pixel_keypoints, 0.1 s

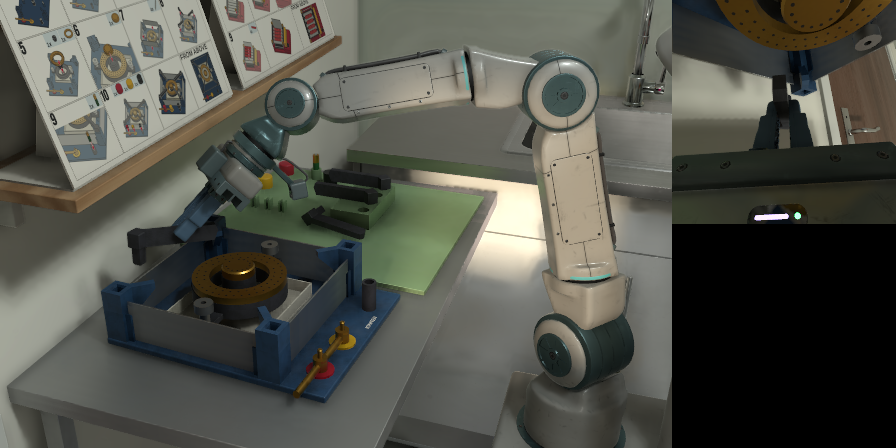R -209 6 1101, -68 74 5, 33 36 -87, 10. Base. Camera 623, -1 -90 -43

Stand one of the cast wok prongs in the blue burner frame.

R389420469330516470333526477 B500500500
